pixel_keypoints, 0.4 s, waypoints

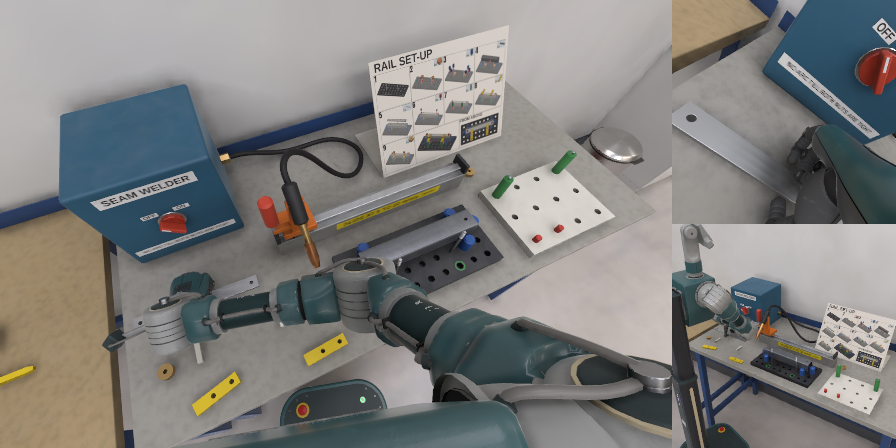R -318 182 711, 0 50 86, -37 -80 47, 25, tips 17 19 106, 16 75 107, 6 44 75, -10 40 66, -21 39 60. Base. Head -9 59. Camera 701, 0 -51 -86

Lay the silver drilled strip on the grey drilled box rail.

R339591499364629501361606497t500504500i501495500m500499499r500500500l500500500 B500500500
